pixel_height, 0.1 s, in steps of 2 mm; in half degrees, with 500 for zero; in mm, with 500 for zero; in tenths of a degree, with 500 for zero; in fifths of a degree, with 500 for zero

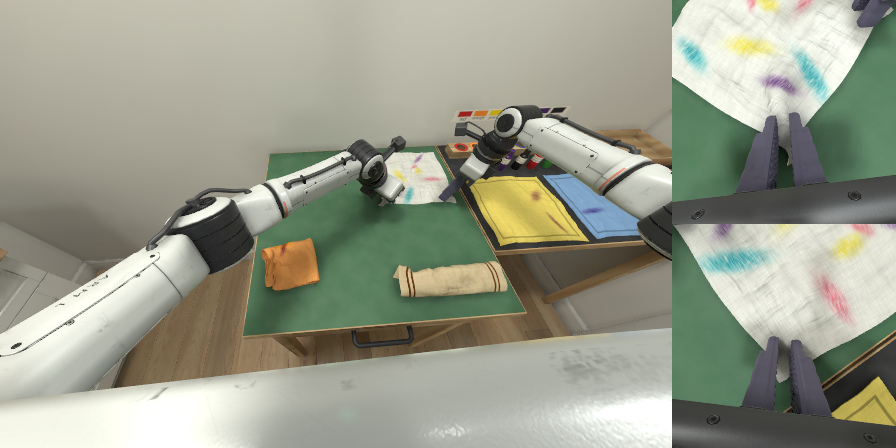R 338 506 475, -14 98 13, 65 -1 76, 13. L 156 504 465, 39 84 39, 71 0 -71, 13. Base. Head -6 54. Camera 1322, 0 81 58, 100 0 0

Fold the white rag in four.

R445194408500500500500 L386196408500500500499 B500500500 E499500
